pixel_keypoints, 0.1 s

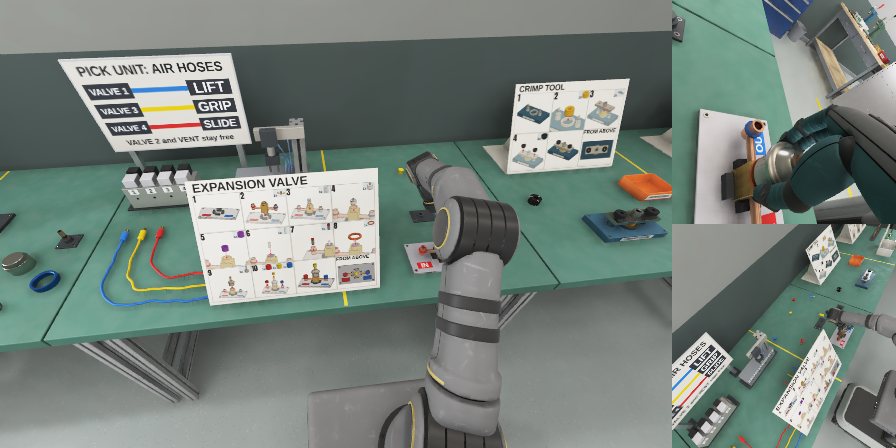R 292 41 767, 0 69 72, 81 42 -40, 34, tips 13 15 105, 18 60 105, 3 63 106. Base. Camera 655, 0 -69 -72

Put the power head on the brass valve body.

R624472500598514502622530498t500496500i500505500m500504500 B500500500
